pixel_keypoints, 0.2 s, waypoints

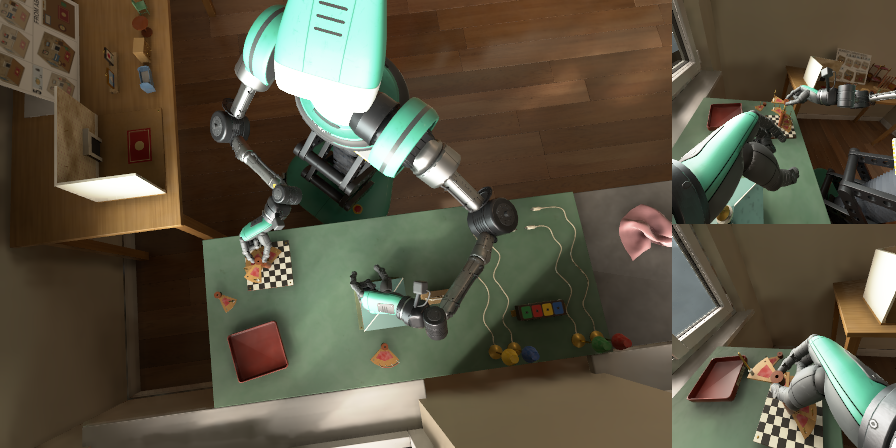R -227 100 1096, 3 84 54, -100 5 -2, 8, tips 17 28 124, 17 59 126, 6 45 63, -10 43 56, -22 42 50. L 78 125 979, -20 -58 79, 96 -28 5, 28, tips 15 -17 124, 15 -77 125, 6 -44 74, -10 -40 66, -21 -39 59. Base. Camera 2022, 0 -18 -98

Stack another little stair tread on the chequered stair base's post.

R415498502425549502418550502t501517495i502483494m500500500r500500500l500500500 L543622500539566500519575500t500499500i500499500m500500499r500500500l500500500 B500500500
